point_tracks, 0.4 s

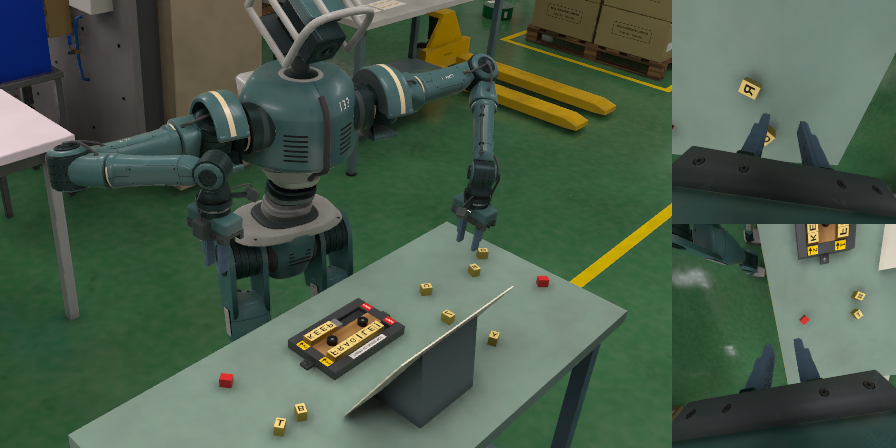R -238 77 1583, -5 85 52, 77 37 -53, 28. L 345 45 2077, -8 81 57, -66 -47 58, 39. Base. Camera 1163, 6 -85 -52
0: (213.6, 209.9, 1.520)
1: (207.2, 256.9, 1.596)
2: (223.8, 266.5, 1.570)
10: (475.1, 202.3, 2.008)
11: (458.2, 234.9, 2.094)
12: (475.4, 245.9, 2.060)
base: (0.000, 0.000, 0.000)

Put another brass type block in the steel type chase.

0: (213.7, 210.0, 1.520)
1: (207.3, 257.0, 1.596)
2: (223.9, 266.5, 1.570)
10: (487.1, 199.6, 2.031)
11: (468.4, 237.6, 2.096)
12: (490.9, 240.1, 2.093)
